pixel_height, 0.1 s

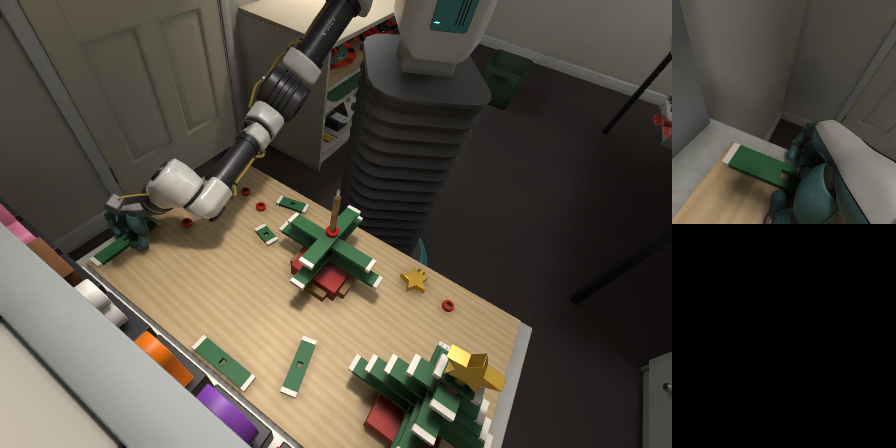R -392 626 428, -22 91 -35, -85 0 53, 24, tips 17 20 107, 16 74 108, 7 43 74, -10 40 66, -22 40 59. Base. Camera 637, 8 77 64, 99 -11 0

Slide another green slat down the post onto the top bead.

R126241011500500500501t500500500i501500500m500500499r500500500l501500499 B500500500
